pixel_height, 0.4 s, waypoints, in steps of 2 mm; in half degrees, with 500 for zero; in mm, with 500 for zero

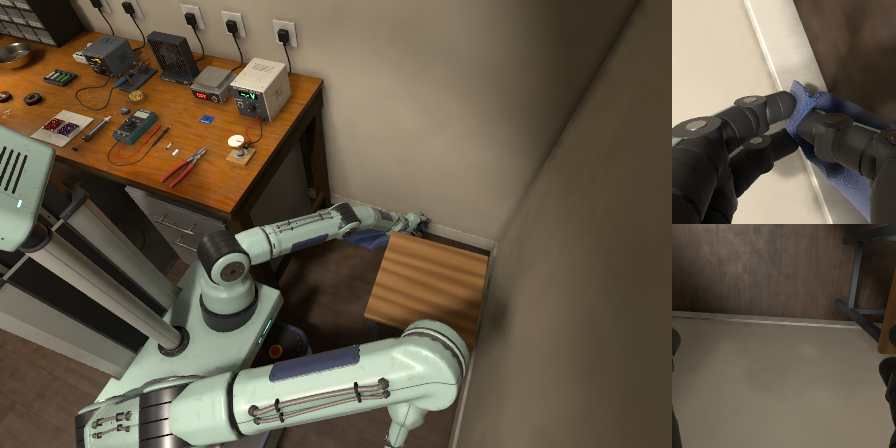R 86 751 116, 0 100 0, 39 0 92, 152, tips 0 -92 177, 15 90 178, -15 90 178. L 326 1449 982, 60 67 44, -51 74 -44, 0, tips 0 20 174, 15 0 177, -15 1 176. Camera 1588, -4 82 57, 100 5 0

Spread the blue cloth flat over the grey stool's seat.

R406397438 L423218089500500500500t500478490i500519489m500517490
